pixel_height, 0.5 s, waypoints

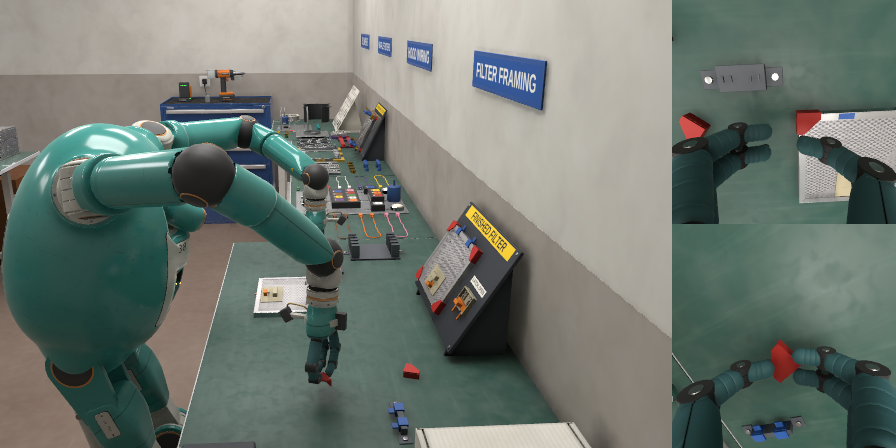R -30 635 1043, -3 99 -13, 28 13 95, 17, tips 0 -18 130, 12 16 131, -12 16 131. L -56 624 1635, 0 100 -3, -3 -3 -100, 24, tips 0 21 130, 12 -19 131, -12 -20 130. Base. Camera 676, 0 30 95, 100 0 0

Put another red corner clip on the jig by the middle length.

R295348043499407500485t500506496i500495498m500495498 L316255051497399499501t500500501i500500500m500500500 B500500500
